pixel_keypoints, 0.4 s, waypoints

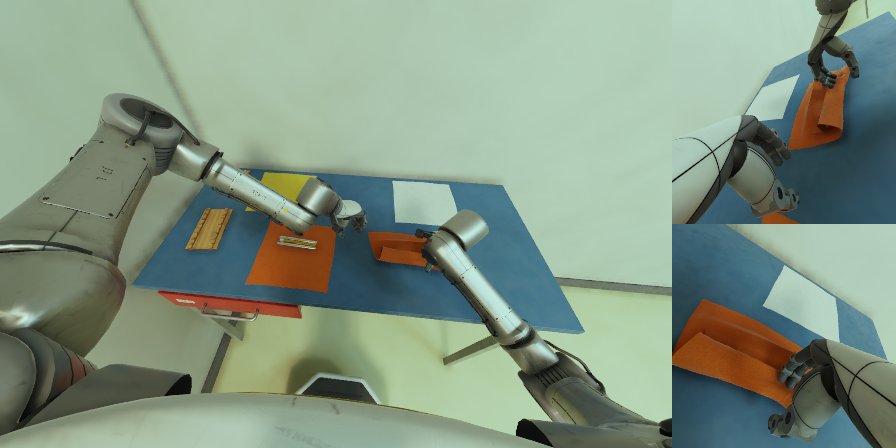R 293 119 718, -10 81 58, 34 -52 78, 45, tips 14 20 134, 25 81 135, 7 81 135, -11 82 131. L 48 26 739, -1 64 76, -82 43 -37, 41, tips 14 -22 134, 25 -80 136, 7 -79 136, -11 -80 132. Base. Head 6 50. Camera 796, 0 -64 -77

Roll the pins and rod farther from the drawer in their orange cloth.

R608507509594563503594541513t500500500i499502501m500501500r500500500 L516472500507515503520505498t500500500i500500500m500501500r500501500 E500500
